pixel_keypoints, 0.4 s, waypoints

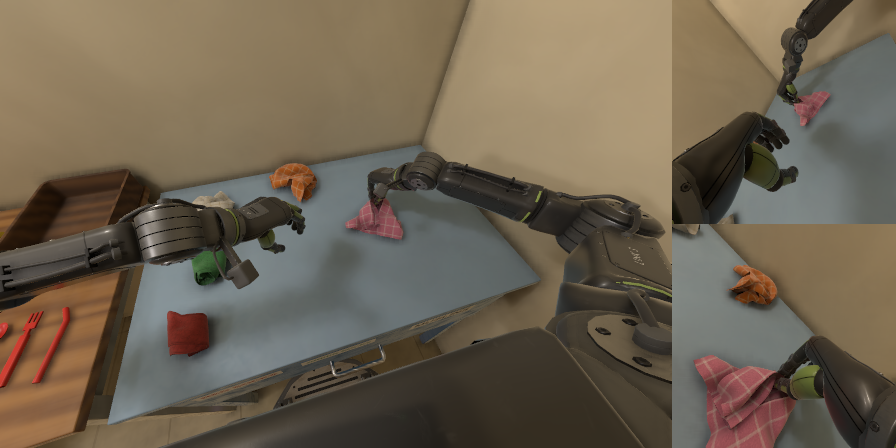R 116 -74 700, -5 56 83, -51 -73 46, 0, tips 13 40 125, 18 54 126, 6 56 127, -13 51 122, -29 53 110. L -98 29 484, 16 44 88, -61 74 -26, 36, tips 15 -21 124, 21 -72 125, 4 -73 125, -13 -74 122, -28 -75 109. Base. Head -15 52. Camera 1373, 0 -61 -79

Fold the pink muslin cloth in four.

R546416494544472479531450509t502476498i503523499m497520499r500523499l501524499 L428476500443537498462502502t500500500i500500500m500500500r500500500l500500500 B500500500 E500500
